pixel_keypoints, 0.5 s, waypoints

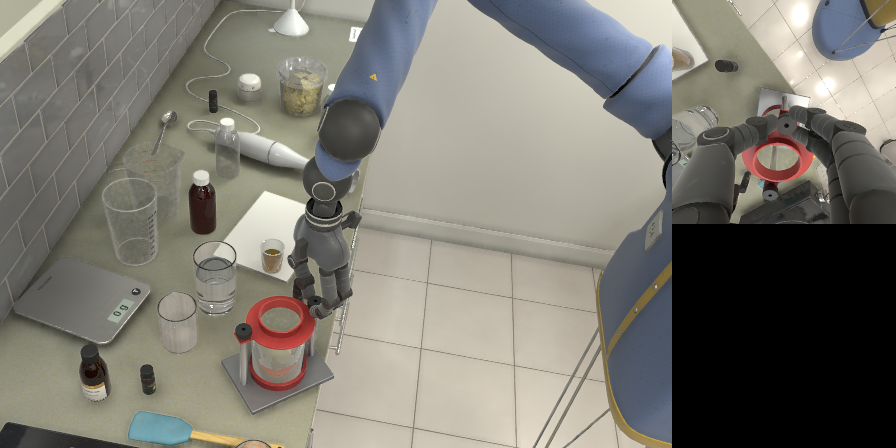R -36 129 1286, -9 76 65, 63 54 -55, 14, tips 0 -19 175, 15 15 177, -15 20 177. Base. Camera 2022, 8 -75 -66

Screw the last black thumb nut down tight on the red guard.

R484532499471596502486618498t500495501i500504500m500505500 B500500500
